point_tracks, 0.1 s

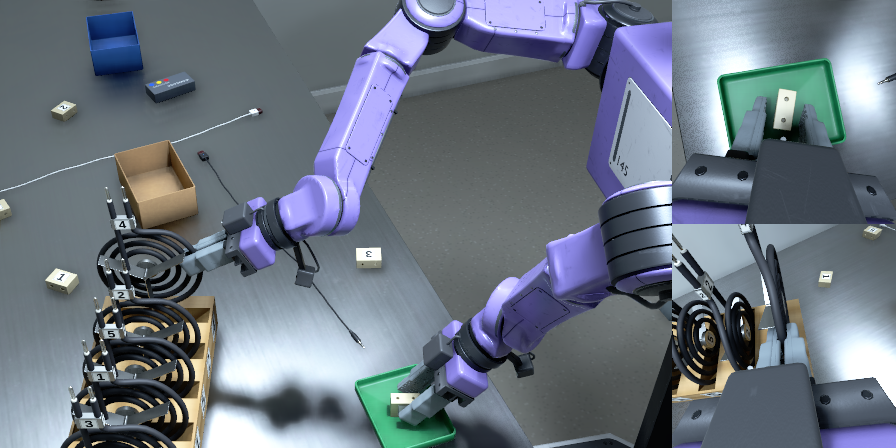R -198 50 1285, -88 35 31, 1 -65 76, 8. L 102 238 1259, -59 61 53, 1 -65 76, 38. Base. Camera 1029, 0 -76 -65
0: (266.3, 228.8, 1.248)
1: (190.2, 266.5, 1.275)
2: (192.7, 252.8, 1.296)
10: (470.0, 352.1, 1.195)
11: (409.4, 382.9, 1.281)
12: (411.5, 417.2, 1.237)
base: (0.000, 0.000, 0.000)

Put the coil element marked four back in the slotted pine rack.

0: (268.2, 235.8, 1.256)
1: (191.2, 269.1, 1.283)
2: (193.0, 259.2, 1.299)
10: (471.9, 343.8, 1.185)
11: (410.6, 375.4, 1.271)
12: (412.7, 409.7, 1.226)
